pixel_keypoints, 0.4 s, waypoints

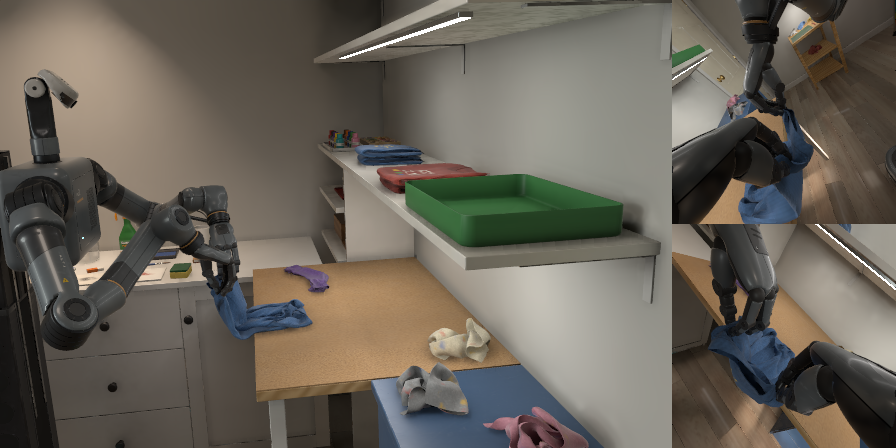R -303 168 1583, 3 97 22, 90 -13 43, 0, tips 16 47 122, 24 57 124, 6 58 125, -13 51 121. L -320 135 1723, 4 97 22, -41 -19 89, 1, tips 16 -51 121, 25 -66 125, 6 -70 123, -14 -64 121. Base. Camera 1463, -4 -97 -22

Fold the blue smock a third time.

R379528500t505526486i499483492m500488494r500500500 L382508500385568498387570502t505477487i498519494m500505499r500500500 B528500499
